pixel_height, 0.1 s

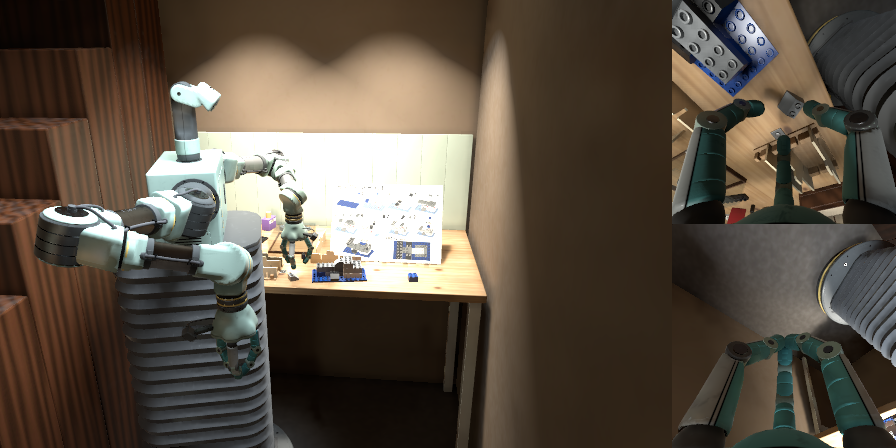R -205 640 888, 1 100 0, -1 0 100, 0, tips 0 -7 146, 7 5 146, -6 5 146. L -149 744 1658, 0 100 0, -13 0 -99, 51, tips 0 33 146, 29 -17 147, -28 -17 146. Base. Camera 810, 0 34 94, 100 1 0

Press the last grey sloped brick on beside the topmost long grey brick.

R238369170500500500500t500504498i496499498m504497498 L295262062500500500499t500500500i500500500m500500500 B500500500
